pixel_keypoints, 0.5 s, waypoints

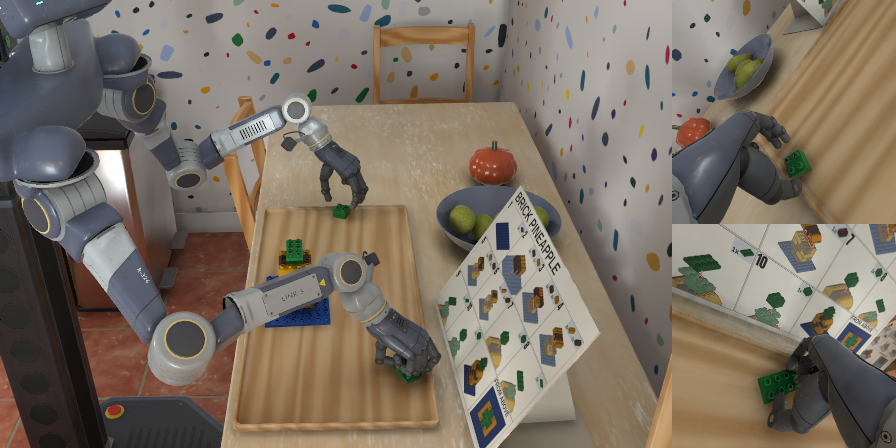R 125 263 1419, 2 84 54, 96 14 -24, 22, tips 16 21 107, 17 72 107, 6 44 74, -10 40 66, -22 39 59. L 13 -58 1849, 2 84 54, -91 -21 36, 51, tips 15 -14 124, 24 -79 125, 6 -79 125, -10 -40 66, -21 -39 60. Base. Camera 1734, -2 -84 -54

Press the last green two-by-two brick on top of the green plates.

R570638501558713500577719501t500501500i501493500m500500499r500500500l500500500 L504394500490458501519466500t501500500i500500500m500500500r500500500l500500500 B500500500
